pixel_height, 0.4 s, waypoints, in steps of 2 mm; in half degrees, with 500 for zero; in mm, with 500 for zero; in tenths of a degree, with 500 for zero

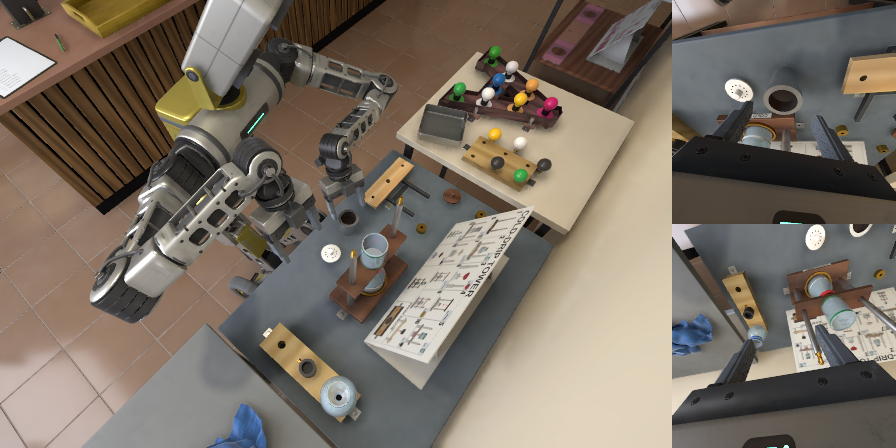R -84 648 328, 23 95 -19, 64 0 77, 84. L 16 899 558, 17 94 -29, 87 -1 49, 83. Base. Camera 1729, -2 87 49, 100 2 0

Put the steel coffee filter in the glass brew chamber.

R269255542496501496500 L346209413500500500500
